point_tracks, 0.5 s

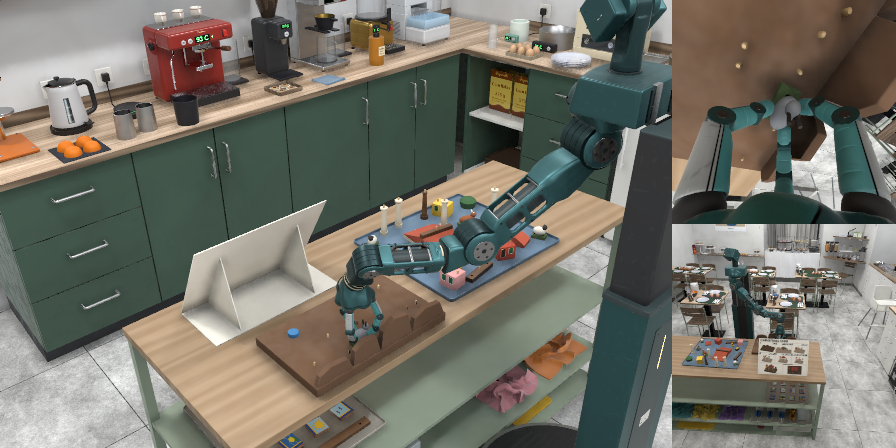R 60 274 1652, 13 90 42, 60 27 -75, 30, tips 0 -22 152, 21 12 152, -20 12 151. Base. Camera 1111, -4 -87 -49
0: (353.4, 291.4, 1.601)
1: (352.7, 328.5, 1.670)
2: (365.3, 336.4, 1.633)
3: (0.000, -0.022, 0.152)
4: (0.021, 0.012, 0.152)
5: (-0.020, 0.012, 0.151)
base: (0.000, 0.000, 0.000)

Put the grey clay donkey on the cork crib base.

0: (353.4, 292.8, 1.603)
1: (354.6, 331.0, 1.666)
2: (363.3, 336.5, 1.641)
3: (0.000, -0.015, 0.150)
4: (0.018, 0.007, 0.150)
5: (-0.018, 0.008, 0.150)
